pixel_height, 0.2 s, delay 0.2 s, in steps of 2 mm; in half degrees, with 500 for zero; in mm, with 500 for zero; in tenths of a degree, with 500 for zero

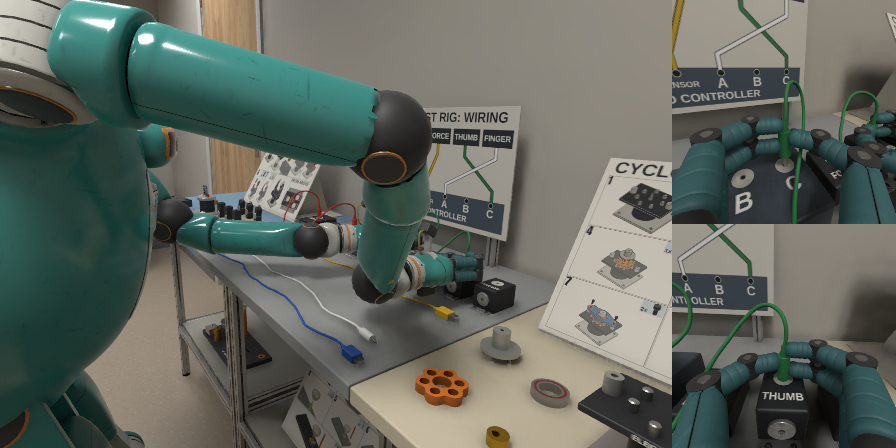R 256 261 755, 83 4 56, 56 -9 -82, 5, tips 0 -12 128, 12 9 130, -12 10 131. L 180 242 866, 97 0 22, 22 6 -97, 5, tips 0 12 129, 12 -9 130, -12 -10 130. Base. Camera 1126, 0 25 97, 100 -1 0

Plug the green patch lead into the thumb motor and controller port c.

R468260431499500500495t500513492i500489494m500488493 L418233442500500500495t500489493i500509495m500509495 B500500500
